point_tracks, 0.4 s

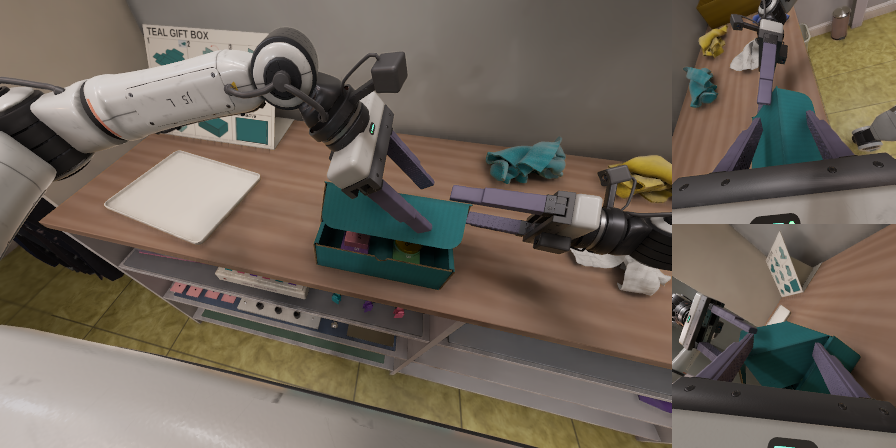R 217 -33 436, -88 -22 43, 37 27 89, 99. L 135 -34 379, 72 48 51, -23 85 -47, 74. Base. Head 11 52. Camera 461, 0 -62 -78
0: (538.0, 218.8, 0.385)
1: (458.4, 191.7, 0.383)
2: (453.3, 214.7, 0.489)
10: (372.5, 153.3, 0.318)
11: (419.5, 227.0, 0.357)
12: (423.2, 178.3, 0.401)
base: (0.000, 0.000, 0.000)
head: (0.200, 0.902)

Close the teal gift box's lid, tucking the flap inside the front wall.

0: (537.9, 219.3, 0.387)
1: (458.3, 192.5, 0.386)
2: (453.7, 216.0, 0.492)
10: (369.9, 173.9, 0.361)
11: (412.2, 240.3, 0.393)
12: (414.8, 197.2, 0.445)
head: (0.203, 0.899)
